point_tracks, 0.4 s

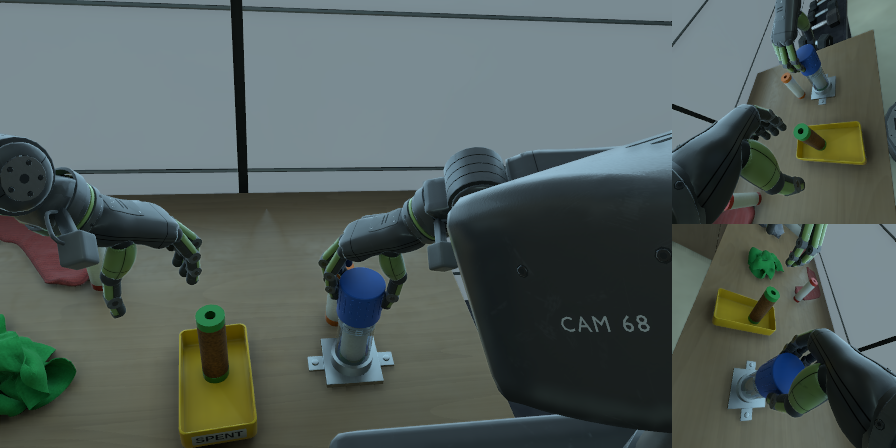R 34 93 716, -8 78 63, -96 -23 17, 53, tips 15 14 124, 22 81 126, 4 83 125, -13 75 121, -28 78 109. L -210 76 624, -8 77 63, -74 38 -56, 74, tips 15 -2 125, 21 -91 125, 4 -91 125, -12 -91 121, -28 -93 108. Base. Camera 671, 8 -78 -63
0: (371.4, 223.3, 0.640)
1: (387.4, 300.0, 0.709)
2: (334.7, 286.3, 0.722)
3: (0.015, 0.014, 0.124)
4: (0.022, 0.081, 0.126)
5: (0.004, 0.083, 0.125)
6: (-0.013, 0.075, 0.121)
7: (-0.028, 0.078, 0.109)
10: (138.2, 206.2, 0.549)
11: (115.1, 306.9, 0.598)
12: (190.0, 270.7, 0.650)
13: (0.015, -0.002, 0.125)
14: (0.021, -0.091, 0.125)
15: (0.004, -0.091, 0.125)
16: (-0.012, -0.091, 0.121)
17: (-0.028, -0.093, 0.108)
base: (0.000, 0.000, 0.000)

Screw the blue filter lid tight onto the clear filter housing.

0: (370.3, 231.6, 0.648)
1: (380.9, 305.2, 0.718)
2: (339.3, 294.3, 0.728)
3: (0.017, 0.040, 0.119)
4: (0.020, 0.066, 0.123)
5: (0.005, 0.073, 0.122)
6: (-0.013, 0.074, 0.121)
10: (138.5, 206.1, 0.549)
11: (115.3, 306.8, 0.598)
12: (190.2, 270.6, 0.650)
14: (0.021, -0.092, 0.125)
15: (0.004, -0.092, 0.125)
17: (-0.027, -0.092, 0.108)
